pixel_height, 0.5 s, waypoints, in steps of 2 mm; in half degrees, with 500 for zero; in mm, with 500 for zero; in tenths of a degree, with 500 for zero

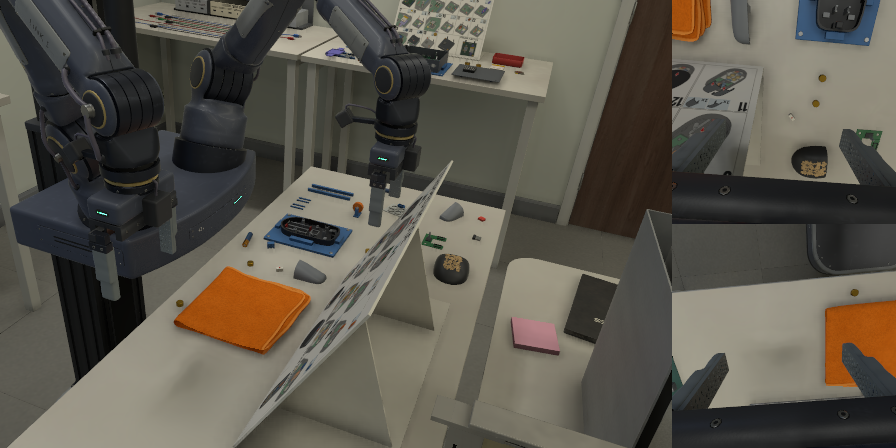R -226 451 650, 0 100 0, 36 0 93, 110. L 121 468 907, 0 100 0, 36 0 93, 110. Base. Camera 1413, 4 49 87, 100 -7 0

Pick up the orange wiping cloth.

R185275459500435499462 L398213457500561500470 B500500500
